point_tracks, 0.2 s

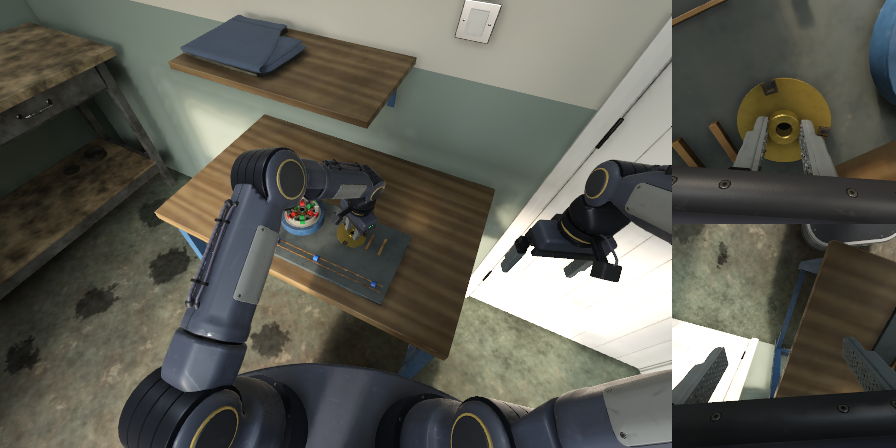R 393 85 589, 0 60 80, -100 -8 6, 110. L 51 21 916, -10 53 84, -56 -73 39, 29. Base. Camera 785, 0 -60 -80
0: (576.8, 231.1, 0.493)
1: (572.3, 269.8, 0.586)
2: (503.0, 264.1, 0.593)
10: (358.5, 207.0, 0.816)
11: (347.1, 224.0, 0.926)
12: (356.6, 236.0, 0.907)
base: (0.000, 0.000, 0.000)

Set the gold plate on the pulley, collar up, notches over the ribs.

0: (576.8, 231.2, 0.493)
1: (572.3, 269.8, 0.585)
2: (503.0, 264.1, 0.593)
10: (358.5, 206.0, 0.812)
11: (347.9, 224.2, 0.921)
12: (355.8, 234.2, 0.905)
